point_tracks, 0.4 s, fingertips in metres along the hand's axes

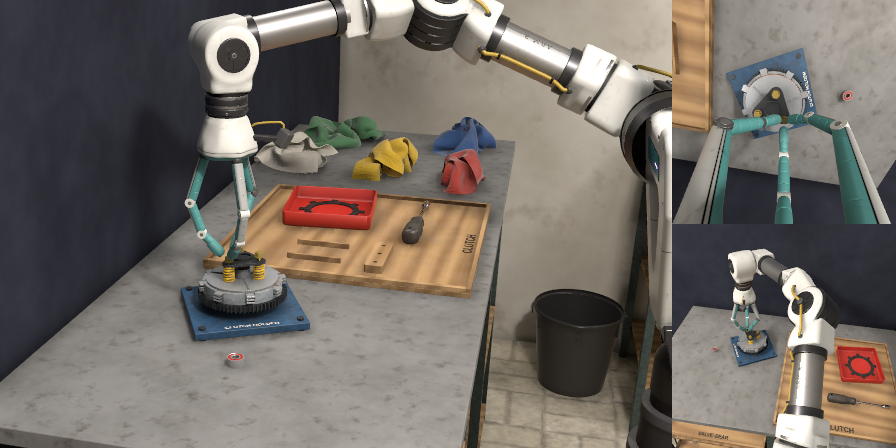R -158 37 1362, -2 94 33, -51 28 -82, 11, tips 0 -12 198, 10 7 199, -11 6 200. Base. Camera 609, 2 -94 -34
0: (226.8, 169.7, 1.323)
1: (234.5, 244.7, 1.375)
2: (221.7, 251.0, 1.350)
3 thumb: (0.000, -0.012, 0.198)
4 index: (0.010, 0.007, 0.199)
5 middle: (-0.011, 0.006, 0.200)
base: (0.000, 0.000, 0.000)

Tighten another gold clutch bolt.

0: (226.9, 169.5, 1.321)
1: (223.8, 243.7, 1.376)
2: (232.9, 251.6, 1.347)
3 thumb: (0.000, -0.013, 0.199)
4 index: (0.012, 0.007, 0.199)
5 middle: (-0.012, 0.007, 0.200)
